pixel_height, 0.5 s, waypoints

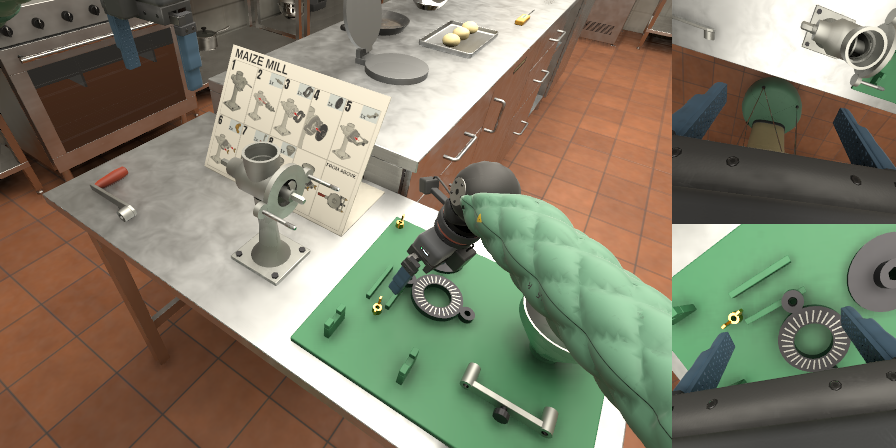R 169 534 455, -21 96 17, 78 6 63, 110. L -234 243 563, 0 100 0, 87 0 -49, 110. Base. Camera 620, 3 69 73, 100 -4 0

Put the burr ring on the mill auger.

R441284060485507485500 L161068378 B500500500
